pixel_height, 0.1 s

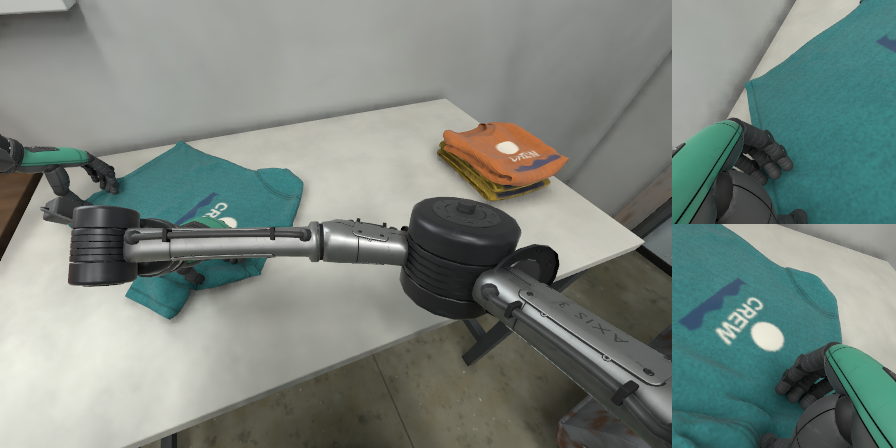R -206 406 272, -12 99 4, 40 1 92, 38, tips 15 20 124, 21 73 125, 4 74 125, -12 73 122, -28 75 109. L -483 405 438, 8 100 0, -43 3 -90, 38, tips 15 -20 124, 21 -73 125, 4 -73 125, -13 -73 122, -27 -75 109. Base. Head -4 36. Camera 424, 1 74 67, 100 -1 0

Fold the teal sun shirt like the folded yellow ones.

R209265015t500500500i500500500m500501500r500500500l500500500 L100196016t500500500i500501500m500500500r500501500l500500500 B500500500
